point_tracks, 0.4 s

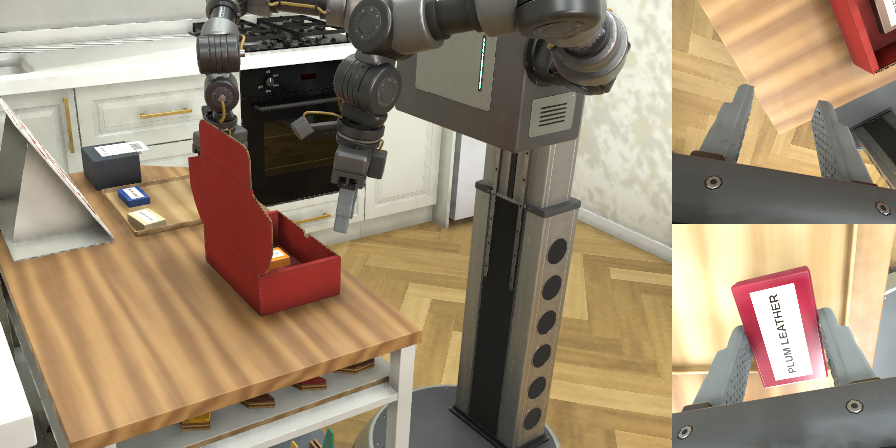R -257 -94 1662, -9 87 48, 75 -26 61, 49. L 13 -11 1145, -15 89 43, 17 -41 90, 45. Base. Camera 657, 1 -91 -41
0: (219.6, 129.6, 1.604)
1: (205.0, 183.8, 1.641)
2: (231.5, 176.9, 1.683)
10: (356.5, 142.1, 1.093)
11: (346.7, 207.6, 1.174)
12: (339.8, 224.8, 1.116)
base: (0.000, 0.000, 0.000)

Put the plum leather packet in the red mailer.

0: (230.5, 125.8, 1.544)
1: (218.5, 183.3, 1.575)
2: (235.9, 175.1, 1.622)
10: (357.0, 142.5, 1.093)
11: (347.1, 208.0, 1.174)
12: (340.2, 225.2, 1.116)
